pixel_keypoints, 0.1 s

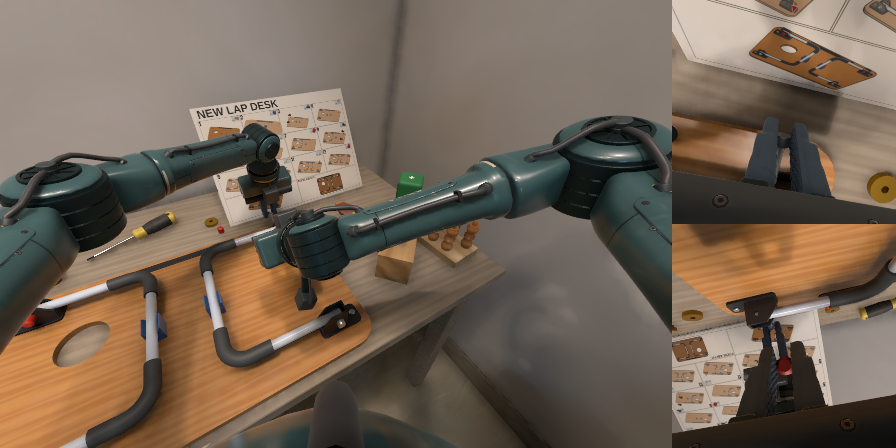R -105 23 490, -41 -1 91, -86 33 -39, 13. L -173 -33 679, -11 60 79, 87 -33 37, 12. Base. Head 0 40. Camera 460, 0 -77 -64

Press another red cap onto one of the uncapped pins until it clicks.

R461524500449515495438520506 L432429508440478504432481510 B500500500
